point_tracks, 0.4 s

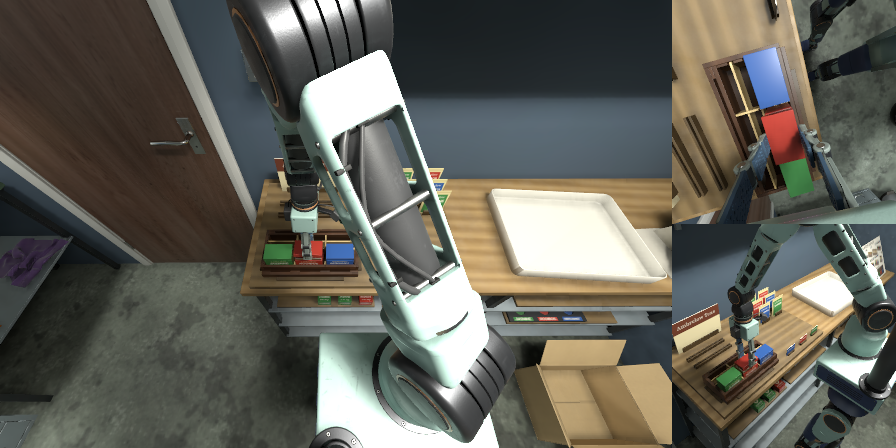R -81 63 752, -4 63 78, -1 78 -63, 49. Base. Head 0 55. Camera 1581, 0 -57 -82
0: (305.2, 218.1, 0.659)
1: (308.1, 235.1, 0.773)
2: (306.3, 254.7, 0.730)
base: (0.000, 0.000, 0.000)
head: (-0.001, 0.960)

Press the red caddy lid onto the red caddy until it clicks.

0: (305.5, 219.2, 0.662)
1: (308.3, 237.1, 0.774)
2: (306.8, 254.2, 0.737)
